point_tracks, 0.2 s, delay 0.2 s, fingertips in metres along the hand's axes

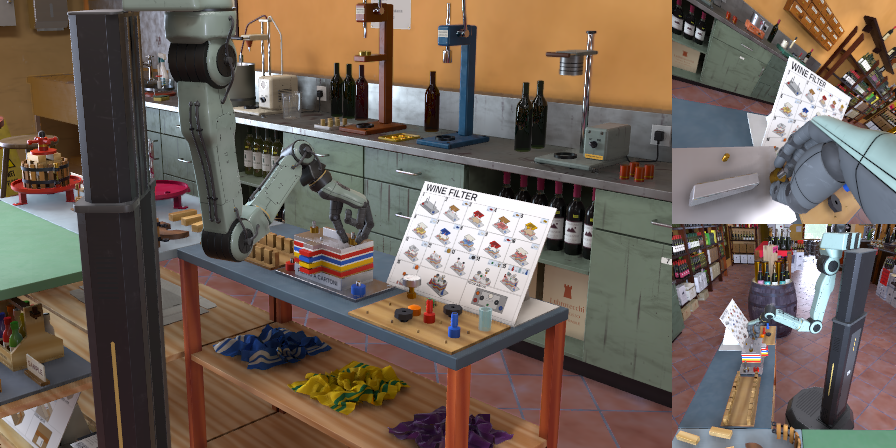R 44 32 2227, 9 96 27, 100 -9 -1, 18, tips 20 36 148, 30 75 150, 8 71 151, -13 51 67. Base. Camera 763, -1 -96 -27
0: (348.0, 191.1, 2.194)
1: (344.5, 235.7, 2.227)
2: (358.8, 234.5, 2.226)
3 thumb: (0.020, 0.036, 0.148)
4 index: (0.030, 0.075, 0.150)
5 middle: (0.008, 0.071, 0.151)
6 ring: (-0.013, 0.051, 0.067)
base: (0.000, 0.000, 0.000)

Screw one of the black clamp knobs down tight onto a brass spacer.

0: (348.7, 179.4, 2.184)
1: (339.8, 224.8, 2.216)
2: (365.0, 222.6, 2.216)
3 thumb: (0.019, 0.022, 0.149)
4 index: (0.030, 0.090, 0.150)
5 middle: (0.008, 0.090, 0.150)
6 ring: (-0.013, 0.050, 0.075)
